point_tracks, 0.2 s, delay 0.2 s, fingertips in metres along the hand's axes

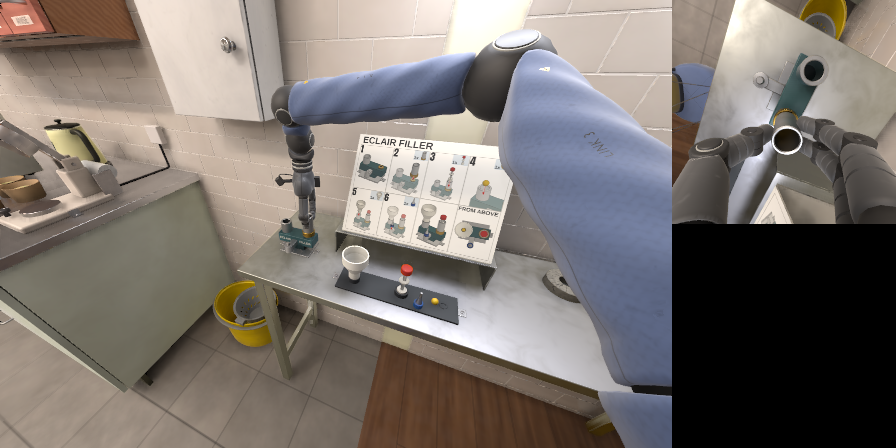R -99 -18 778, 0 82 57, 1 -57 82, 28, tips 0 -24 176, 15 26 178, -15 26 178. Camera 563, 0 -82 -57
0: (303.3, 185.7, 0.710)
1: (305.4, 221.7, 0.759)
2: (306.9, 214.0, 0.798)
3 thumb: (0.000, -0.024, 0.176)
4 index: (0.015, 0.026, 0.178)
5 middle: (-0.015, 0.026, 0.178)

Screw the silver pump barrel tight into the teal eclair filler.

0: (303.4, 185.7, 0.709)
1: (305.6, 222.2, 0.756)
2: (306.7, 213.5, 0.800)
3 thumb: (0.000, -0.028, 0.176)
4 index: (0.015, 0.029, 0.178)
5 middle: (-0.015, 0.030, 0.179)
